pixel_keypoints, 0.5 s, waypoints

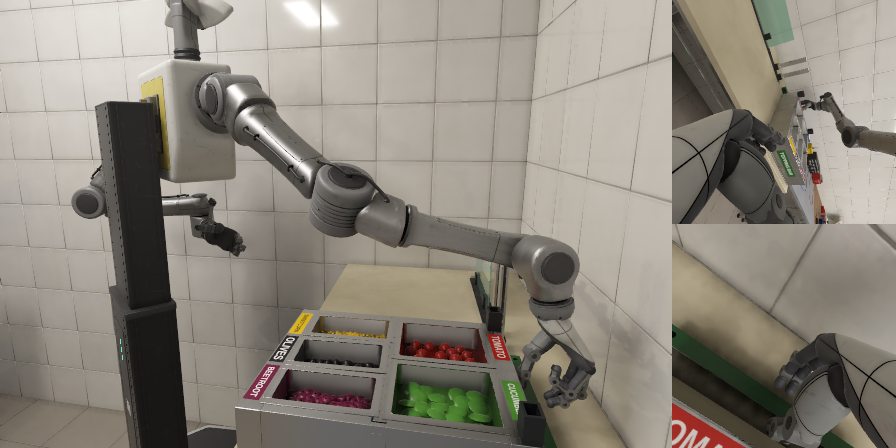R 347 284 725, -40 87 27, 89 44 -10, 36, tips 14 24 134, 26 76 136, 7 76 135, -11 44 71. L -330 31 1198, 3 -3 -100, -90 -43 -1, 104, tips 9 10 133, 25 -112 135, 6 -113 135, -11 -113 131. Base. Camera 490, -1 -98 -21

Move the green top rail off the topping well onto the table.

R735681508684753507711773508t500501500i500499500m500500500r500500500 L393515500364501500403529500t500500500i500500500m500500500 B500500500
